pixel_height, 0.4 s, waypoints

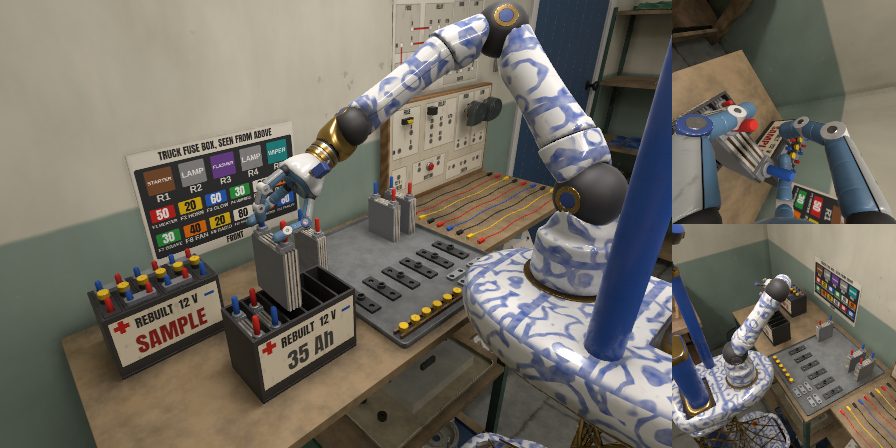R -146 317 661, -67 50 -56, -75 -48 46, 52, tips 0 -44 145, 2 1 136, -48 29 146. Base. Camera 666, -2 45 90, 100 4 0

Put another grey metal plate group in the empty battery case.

R262230329501500500485t500520496i500500500m527478496 B500500500
